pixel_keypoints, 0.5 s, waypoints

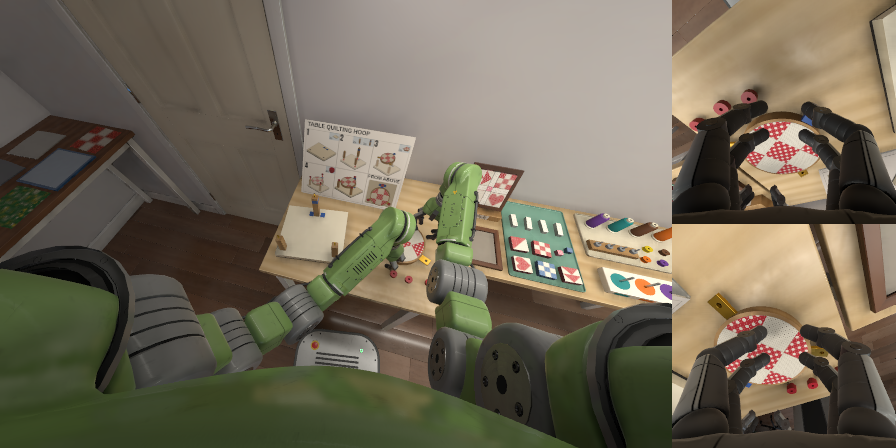R 327 18 821, -8 58 81, 72 60 -35, 36, tips 19 -26 147, 18 26 147, -18 26 147, -18 -26 147. L 165 111 767, 9 43 90, -72 -60 35, 37, tips 18 26 146, 18 -26 147, -18 -25 146, -18 26 146. Base. Camera 1649, 0 -51 -86

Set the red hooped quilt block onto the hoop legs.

R604468527581492519591503531t500500500i500500500m500500500r500500500 L549535528540545522551558527t500500500i500500500m500500500r500499500 B500500500
